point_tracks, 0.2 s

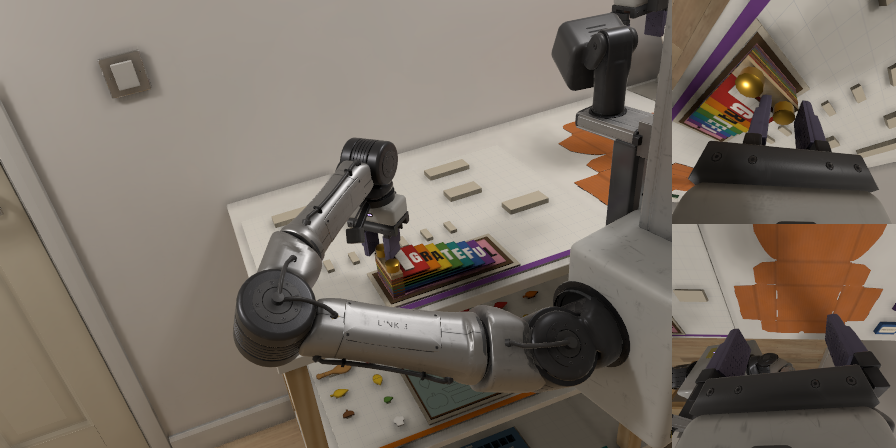R 604 -377 1179, 16 83 53, 86 -38 33, 94. L 82 42 1046, 16 83 53, -83 -18 53, 31. Base. Camera 684, -16 -83 -53
0: (642.4, -27.8, 1.115)
1: (615.6, 43.3, 1.160)
2: (654.9, 27.7, 1.198)
10: (372.3, 188.4, 0.982)
11: (368.5, 243.6, 1.060)
12: (393.6, 249.2, 1.033)
base: (0.000, 0.000, 0.000)

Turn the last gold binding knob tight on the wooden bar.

0: (642.4, -27.7, 1.116)
1: (615.6, 43.5, 1.160)
2: (654.9, 27.8, 1.198)
10: (372.4, 188.5, 0.983)
11: (366.7, 247.8, 1.050)
12: (395.3, 245.4, 1.042)
